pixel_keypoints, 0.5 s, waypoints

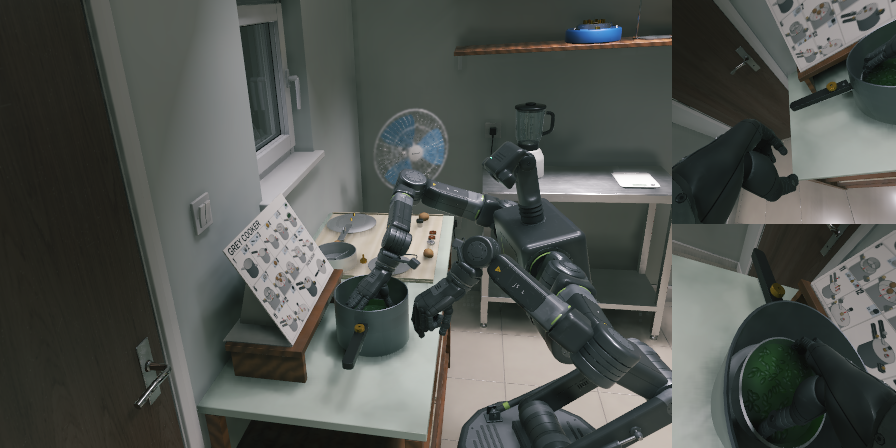R 118 262 1553, 14 91 40, -85 32 -41, 96, tips 19 -8 122, 22 128 109, 3 128 110, -12 126 108, -30 123 86. L 218 244 1233, 7 92 38, 99 -10 7, 19, tips 15 -23 125, 15 -70 125, 6 -43 75, -10 -40 66, -22 -39 60. Base. Camera 911, -7 -92 -38

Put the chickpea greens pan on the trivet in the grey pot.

R535585503556628503523651503t509452460i499505496m506513492r487525476l500500500 L594589500603657500585660500t500500500i500500501m500500500r500500501l500499500 B500500500
